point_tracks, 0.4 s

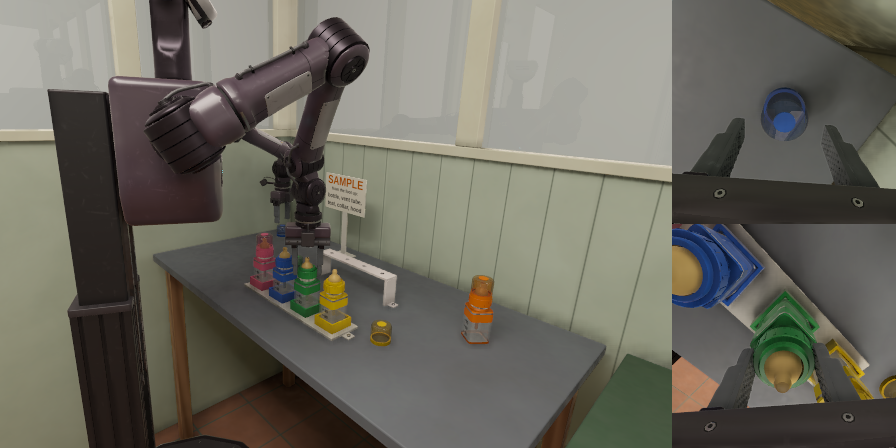R -74 118 1026, -4 96 27, 100 2 7, 50. L -226 -25 1674, -4 96 27, 42 -23 88, 68. Base. Camera 518, 4 -96 -27
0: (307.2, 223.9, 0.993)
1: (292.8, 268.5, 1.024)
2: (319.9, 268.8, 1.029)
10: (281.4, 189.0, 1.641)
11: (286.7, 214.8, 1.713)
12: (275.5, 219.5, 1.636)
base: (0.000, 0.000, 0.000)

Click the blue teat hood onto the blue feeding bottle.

0: (307.3, 224.0, 0.994)
1: (295.2, 267.2, 1.034)
2: (317.9, 270.4, 1.019)
10: (281.4, 191.8, 1.645)
11: (286.7, 217.4, 1.717)
12: (275.6, 222.2, 1.639)
